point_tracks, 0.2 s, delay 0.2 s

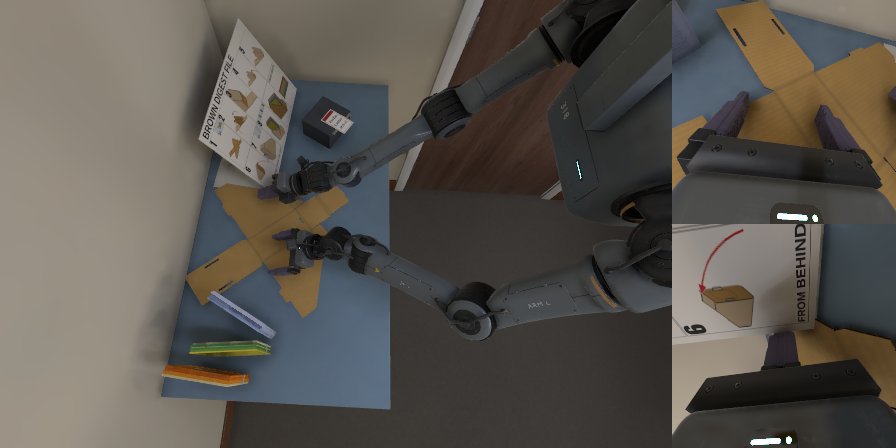R -223 -91 1089, -86 17 48, 51 31 80, 0. L -171 88 1026, -82 18 53, 3 -93 37, 94. Base. Camera 1828, 2 -38 -93
0: (293.5, 184.4, 1.031)
1: (259.4, 191.8, 1.081)
2: (263.8, 194.3, 1.097)
10: (308.2, 247.4, 0.962)
11: (277.2, 234.9, 1.047)
12: (273.3, 273.1, 1.005)
base: (0.000, 0.000, 0.000)

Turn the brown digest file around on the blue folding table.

0: (294.7, 182.6, 1.036)
1: (260.8, 189.8, 1.086)
2: (265.2, 192.3, 1.102)
10: (310.5, 249.2, 0.977)
11: (280.9, 237.4, 1.066)
12: (277.2, 274.9, 1.022)
